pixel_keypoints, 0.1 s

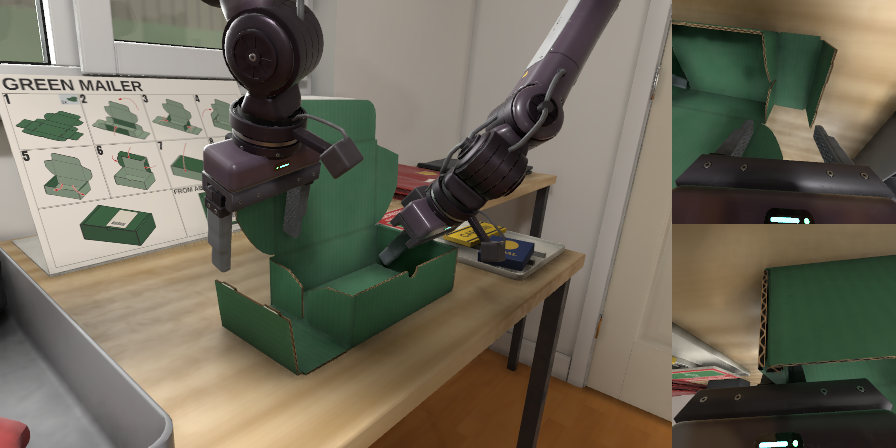R 85 46 704, -50 57 65, -69 19 -70, 9. L -84 18 504, -16 79 59, -68 34 -64, 87. Base. Camera 276, 4 -95 -30

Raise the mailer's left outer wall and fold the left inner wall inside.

R606478499558543496550548505 L430379497370560485465493515 B500500500
